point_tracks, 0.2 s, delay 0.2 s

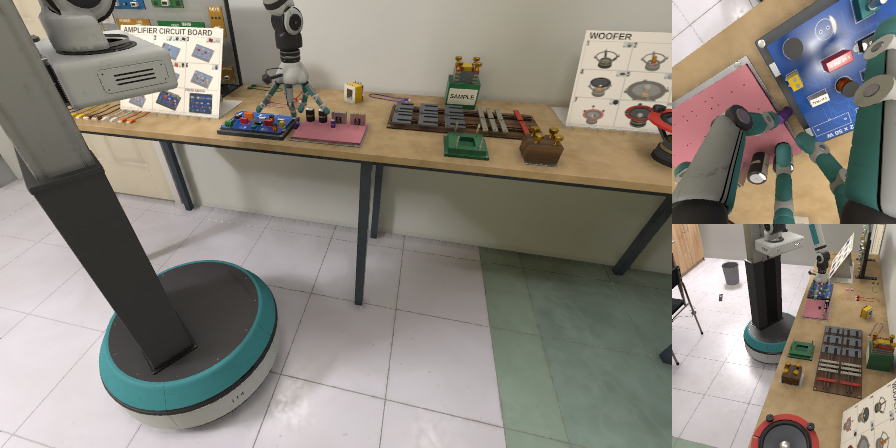R -134 -373 1083, 1 78 63, 10 -63 77, 28, tips 0 -22 147, 111 -36 131, 13 17 147, -13 18 147, -110 -36 132. Base. Camera 1239, -1 -78 -63
0: (290.7, 70.0, 1.008)
1: (292.8, 111.8, 1.065)
2: (295.6, 106.5, 1.102)
3: (0.000, -0.022, 0.147)
4: (0.111, -0.036, 0.131)
5: (0.013, 0.017, 0.147)
6: (-0.013, 0.018, 0.147)
7: (-0.110, -0.036, 0.132)
base: (0.000, 0.000, 0.000)

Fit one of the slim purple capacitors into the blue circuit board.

0: (292.3, 72.8, 1.010)
1: (293.1, 113.5, 1.074)
2: (297.8, 109.8, 1.099)
3: (0.000, -0.016, 0.145)
4: (0.113, -0.037, 0.129)
5: (0.010, 0.014, 0.145)
6: (-0.011, 0.014, 0.145)
7: (-0.112, -0.037, 0.130)
